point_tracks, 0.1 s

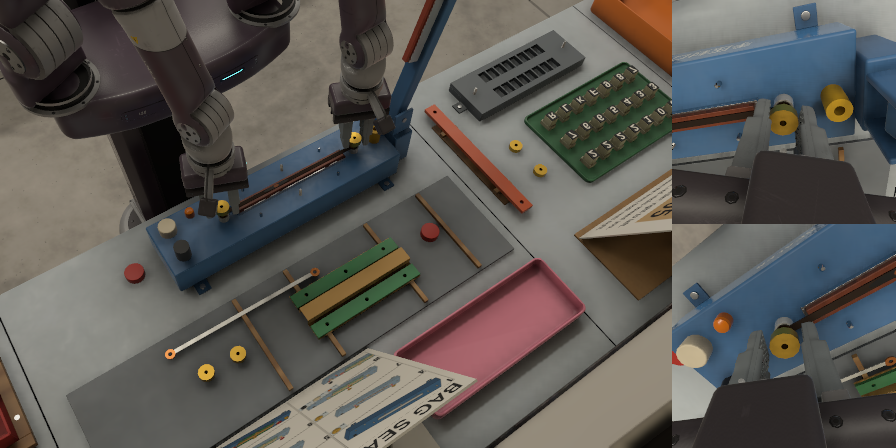R -189 -30 1033, -5 51 86, 97 -17 16, 32. L 33 -156 1121, -5 51 86, 97 -17 16, 25. Base. Camera 973, 5 -51 -86
0: (211.8, 161.2, 0.931)
1: (204.7, 207.3, 1.029)
2: (236.0, 202.2, 1.037)
10: (359.3, 89.6, 1.018)
11: (365.7, 134.0, 1.125)
12: (341.4, 137.7, 1.118)
base: (0.000, 0.000, 0.000)

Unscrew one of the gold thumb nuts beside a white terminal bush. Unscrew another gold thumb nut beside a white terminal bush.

0: (211.9, 161.2, 0.928)
1: (205.2, 200.2, 1.034)
2: (235.7, 208.9, 1.028)
10: (360.0, 89.2, 1.016)
11: (368.2, 139.5, 1.116)
12: (339.5, 131.6, 1.122)
